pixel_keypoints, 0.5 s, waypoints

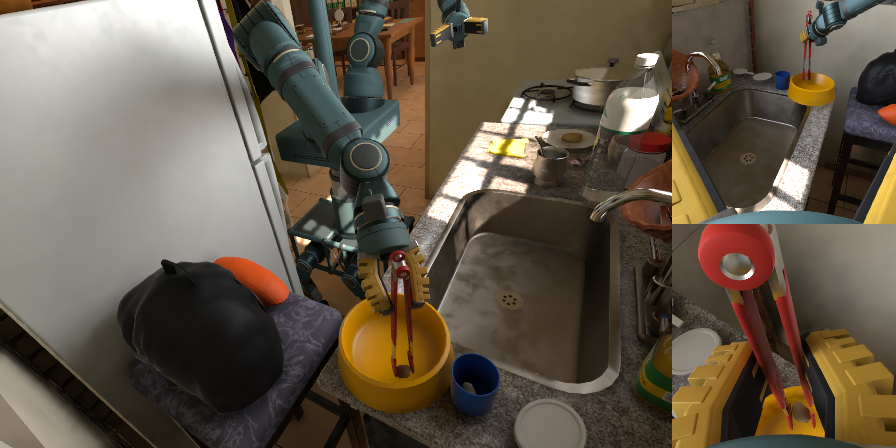R 82 100 447, 21 92 -33, -98 21 -3, 20. L 331 -511 941, -20 66 -72, -93 9 35, 87. Camera 1405, -15 -79 -59

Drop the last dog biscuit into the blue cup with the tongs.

R578430384626561376598572373 L619200500598226502644207499
